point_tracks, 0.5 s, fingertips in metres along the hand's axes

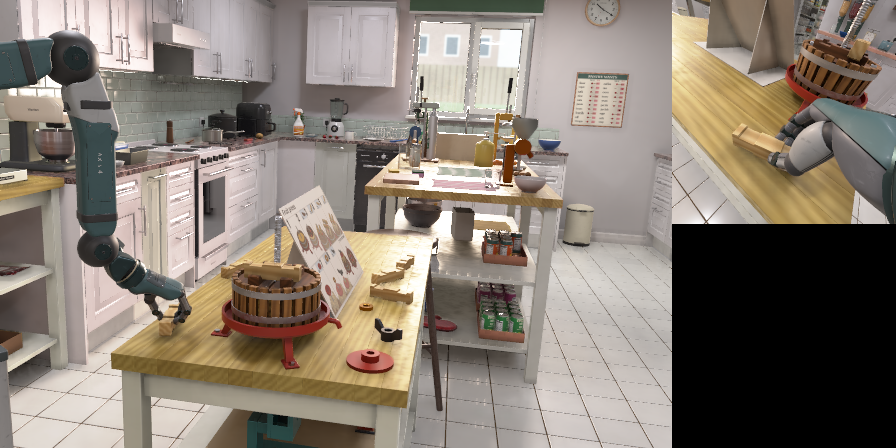R -367 201 1335, -7 78 62, 100 2 9, 18, tips 16 29 124, 20 63 125, 4 63 125. Base. Camera 531, 4 -98 -21
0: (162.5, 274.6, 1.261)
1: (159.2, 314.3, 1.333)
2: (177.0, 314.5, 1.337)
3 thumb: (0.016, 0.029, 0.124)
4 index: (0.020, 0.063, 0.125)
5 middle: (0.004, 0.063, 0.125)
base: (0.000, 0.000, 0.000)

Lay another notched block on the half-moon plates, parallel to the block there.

0: (164.0, 240.9, 1.266)
1: (163.3, 281.9, 1.340)
2: (174.2, 282.0, 1.343)
3 thumb: (0.017, 0.054, 0.115)
4 index: (0.020, 0.045, 0.119)
5 middle: (0.004, 0.054, 0.122)
